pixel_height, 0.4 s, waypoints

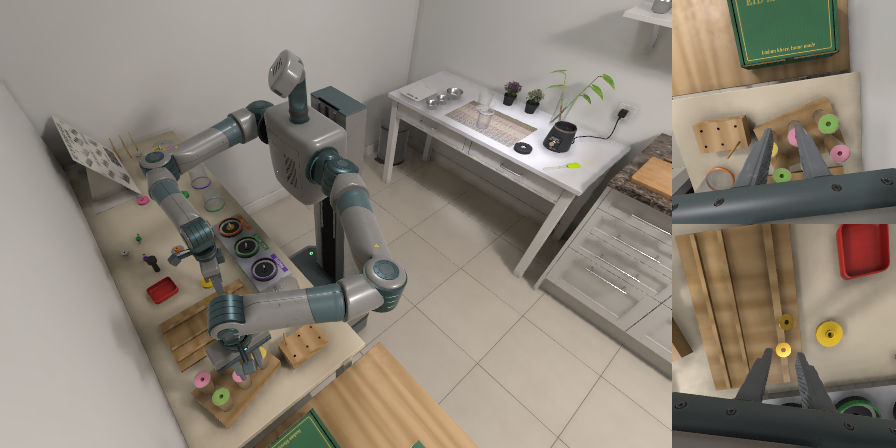R -381 975 646, 0 100 0, -40 0 92, 37. L -208 871 336, 0 100 0, -78 0 -63, 35. Base. Camera 1048, 0 72 69, 100 0 0

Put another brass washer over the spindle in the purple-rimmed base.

R222292028500500500500 L249367177500500500500 B500500500
